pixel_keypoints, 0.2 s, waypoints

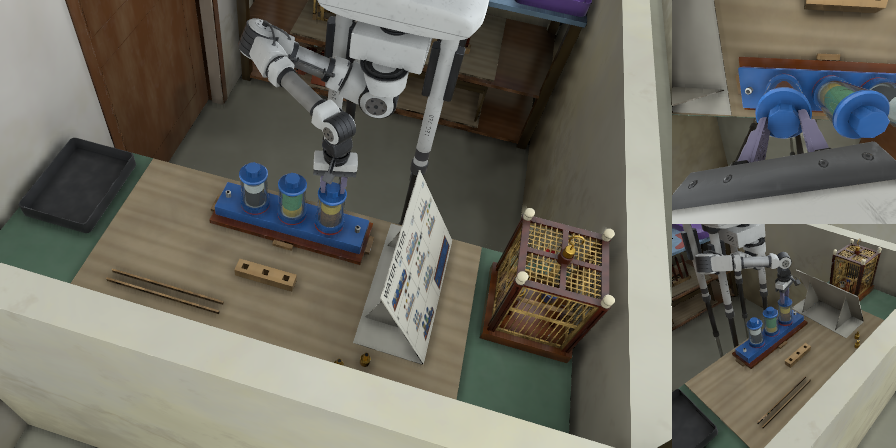R -9 -98 1593, -7 60 80, -100 -5 -5, 41. Base. Camera 1446, 7 -60 -80

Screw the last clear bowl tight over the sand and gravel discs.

R499401500505452495488440505 B500500500
